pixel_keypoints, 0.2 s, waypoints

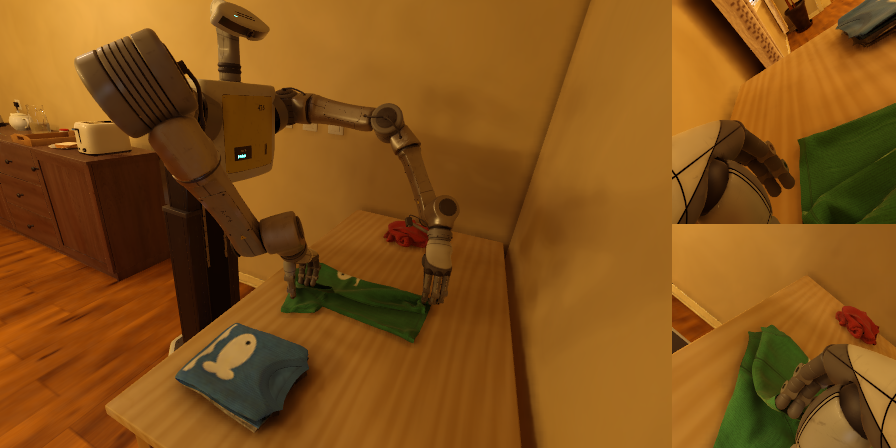R -100 164 812, -8 92 39, 36 -34 87, 49, tips 13 19 134, 24 83 135, 6 83 135, -11 84 131. L 248 189 845, -8 92 38, 16 -37 92, 39, tips 14 -24 134, 25 -78 135, 6 -80 135, -11 -80 131. Base. Camera 1313, 8 -92 -39

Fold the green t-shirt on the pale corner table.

R463531499t500500500i500500500m500500500r500500500 L594550495586601490586616499t500496499i500503500m500503500r500502500 B500500500
